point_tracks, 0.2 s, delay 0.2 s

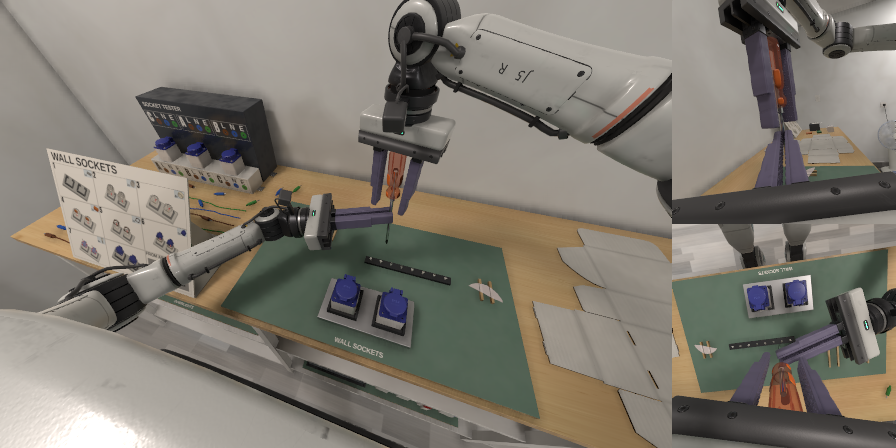R 106 -43 443, 3 68 73, -83 -39 39, 46. L 106 -18 470, 98 -8 -16, -5 73 -68, 5. Base. Camera 545, 0 -68 -74
0: (399.7, 144.3, 0.355)
1: (404.3, 207.2, 0.430)
2: (373.4, 195.5, 0.456)
10: (329.5, 218.8, 0.489)
11: (386.2, 218.6, 0.462)
12: (385.0, 210.2, 0.478)
base: (0.000, 0.000, 0.000)

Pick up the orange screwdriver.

0: (399.8, 144.3, 0.355)
1: (394.5, 203.5, 0.438)
2: (382.4, 198.9, 0.448)
10: (329.6, 218.8, 0.489)
11: (386.2, 217.7, 0.463)
12: (385.2, 210.9, 0.477)
